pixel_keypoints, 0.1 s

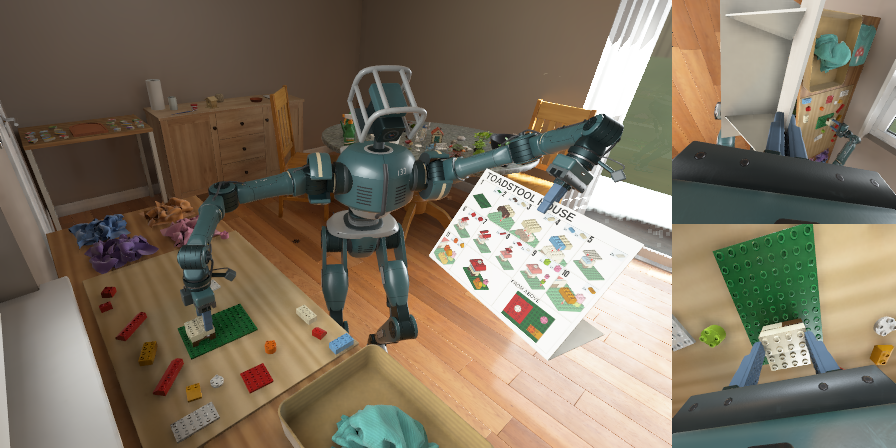R -367 264 1032, -5 87 49, 58 43 -69, 57. L 503 -37 893, -48 84 25, -77 -28 -58, 3. Base. Camera 828, 3 -86 -50

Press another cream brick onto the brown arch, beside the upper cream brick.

R363596508365636504373657512 L738411500705474502707477497
